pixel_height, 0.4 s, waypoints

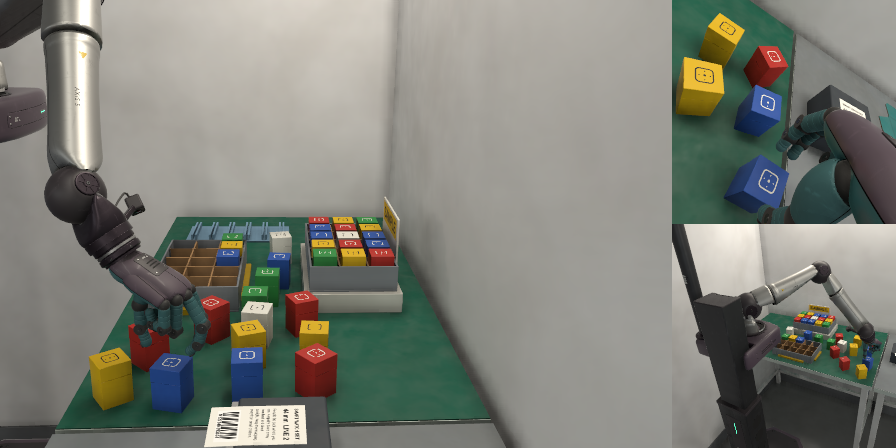R -223 422 793, 0 100 0, 98 0 -19, 55, tips 15 12 124, 24 82 125, 7 81 125, -10 40 66, -22 39 60. Base. Camera 520, 1 29 96, 100 -3 0

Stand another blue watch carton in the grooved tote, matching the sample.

R171362066499500500501t500500500i500500500m500501500r500500500l500500500 B500500500
